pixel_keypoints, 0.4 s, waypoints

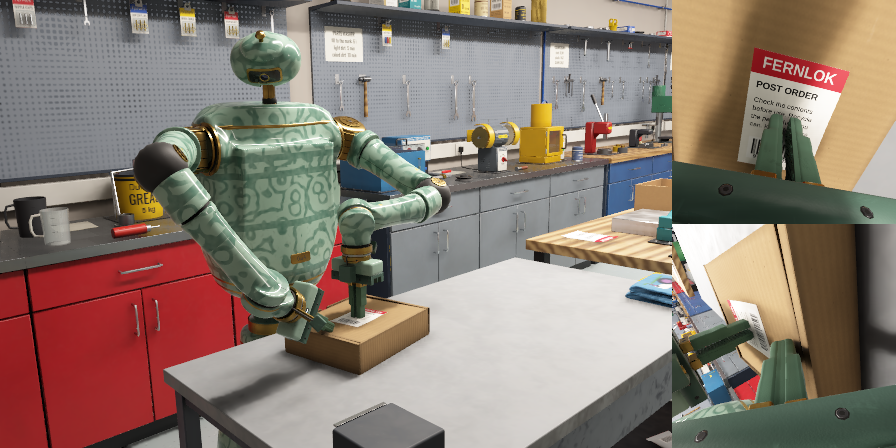R -19 214 1256, 54 42 73, -33 90 -28, 0. L 49 196 1339, 3 99 15, 78 7 -63, 5. Base. Camera 525, -4 -98 -19

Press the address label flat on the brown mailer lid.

R457625501492646501489659501 L513555488520637486509633489 B500500500
